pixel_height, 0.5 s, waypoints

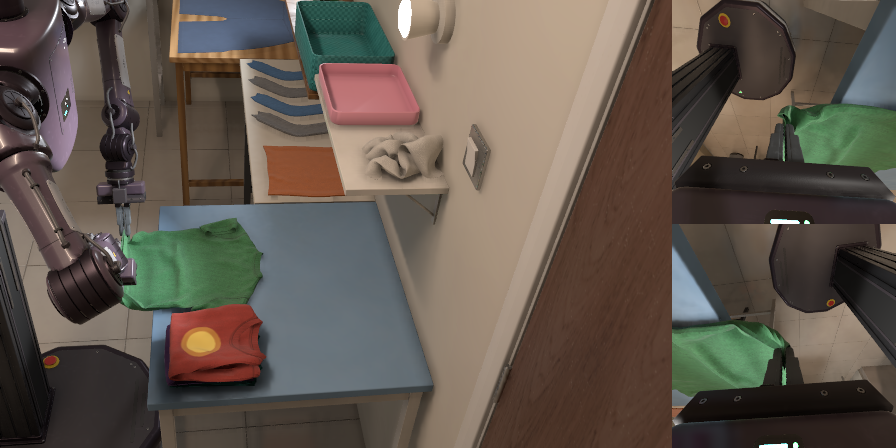R -393 1167 1149, -2 90 44, -99 3 -12, 5. L -420 1167 1348, 10 90 -43, 99 -3 15, 2. Base. Camera 1203, 6 63 77, 100 -9 0

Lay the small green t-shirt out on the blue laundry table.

R116287036500500500527 L124229037500500500499 B500500500
